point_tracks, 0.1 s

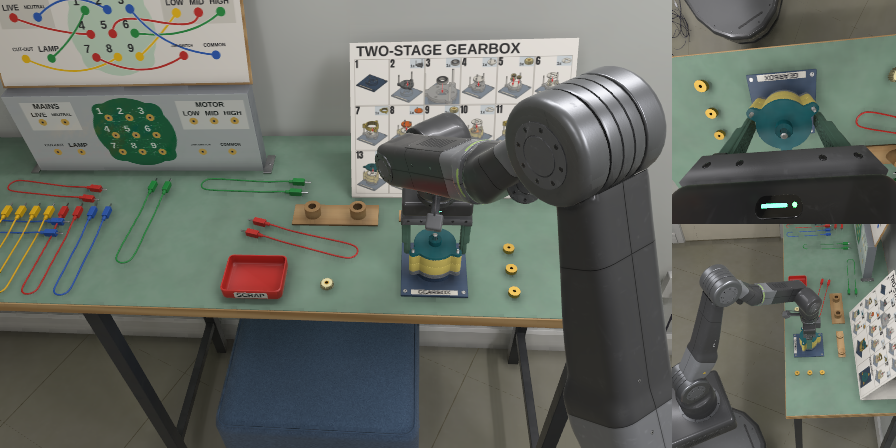R 171 37 1060, 8 70 71, -99 -1 12, 84. Base. Camera 861, -8 -70 -71
0: (436.4, 193.7, 0.974)
1: (464.4, 244.8, 1.053)
2: (403.8, 244.1, 1.066)
base: (0.000, 0.000, 0.000)

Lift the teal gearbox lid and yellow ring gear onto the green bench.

0: (436.0, 193.3, 0.975)
1: (452.2, 244.2, 1.056)
2: (415.0, 243.8, 1.064)
